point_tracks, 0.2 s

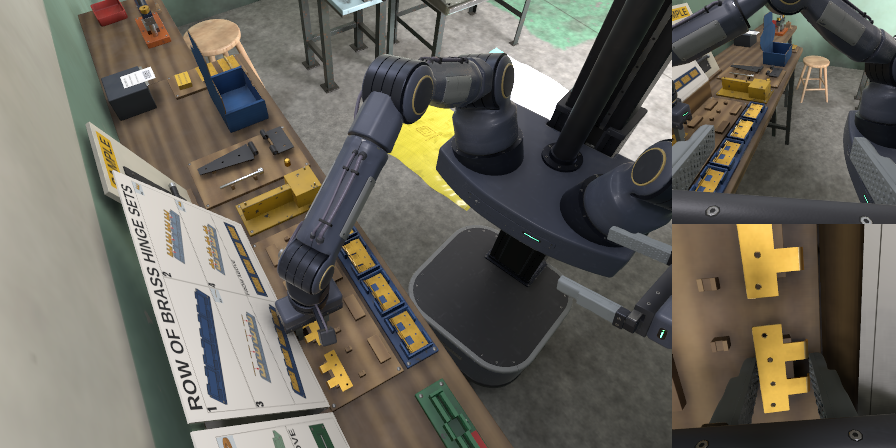R -48 201 847, -1 61 79, -89 36 -29, 40. L 343 48 579, -60 -42 68, 77 -53 36, 110. Base. Camera 824, -6 -57 -82
0: (307.8, 297.4, 0.752)
1: (323.9, 320.2, 0.856)
2: (296.0, 333.5, 0.838)
10: (699.3, 309.3, 0.498)
11: (619.8, 233.2, 0.603)
12: (564.9, 287.9, 0.556)
base: (0.000, 0.000, 0.000)

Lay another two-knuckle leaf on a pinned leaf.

0: (308.6, 293.7, 0.743)
1: (323.9, 317.7, 0.846)
2: (297.3, 330.3, 0.829)
10: (699.4, 309.2, 0.498)
11: (619.8, 233.1, 0.603)
12: (565.0, 287.7, 0.556)
